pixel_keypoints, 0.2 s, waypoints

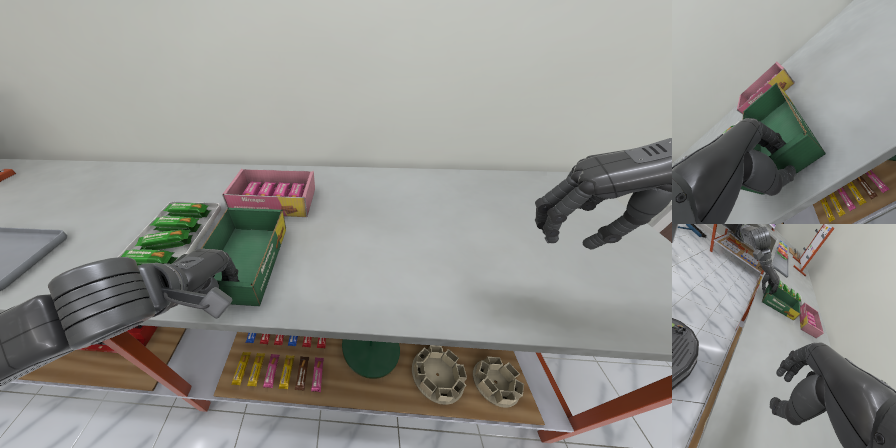R 322 16 346, -2 74 67, -93 -26 26, 31, tips 15 24 125, 24 70 125, 6 70 125, -10 40 66, -21 39 59. L -203 127 475, 3 65 76, -11 76 -64, 5, tips 16 -35 124, 23 -55 126, 7 -55 125, -11 -43 55, -22 -42 51. Base. Head 4 28. Camera 1221, -2 -75 -66

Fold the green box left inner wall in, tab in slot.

R807394501758524499710507502t500500500i500500500m500500500r500500501l500500500 L364550506388613501395591508t500501500i500499500m500499500r500500500l501500500 B500500500
